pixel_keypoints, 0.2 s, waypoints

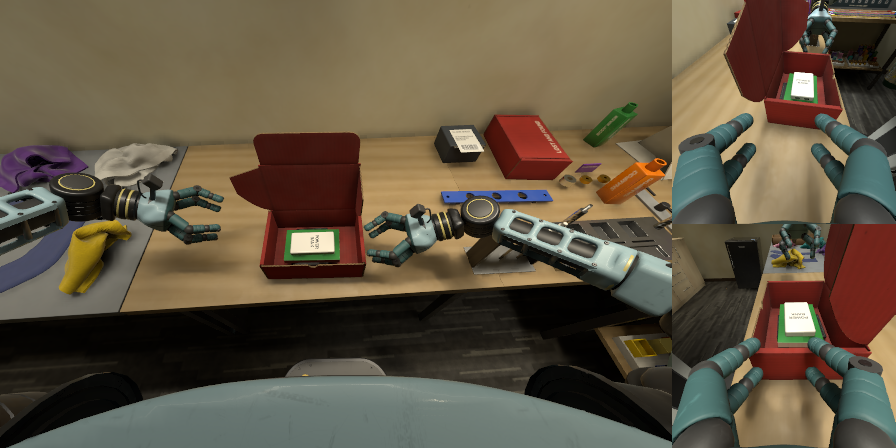R 88 44 560, -90 26 34, -3 -83 56, 48, tips 19 -32 131, 19 32 131, -19 32 131, -19 -32 131. L -277 -15 548, 85 15 50, 18 82 -55, 63, tips 19 40 131, 19 -40 131, -19 -40 131, -19 39 131. Base. Head -1 56. Camera 584, 0 -56 -83

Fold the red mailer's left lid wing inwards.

R586511519537554524533512529t500500500i500500500m500500500r500500500 L337458547396497540398453543t500500500i500500500m500500500r500500500
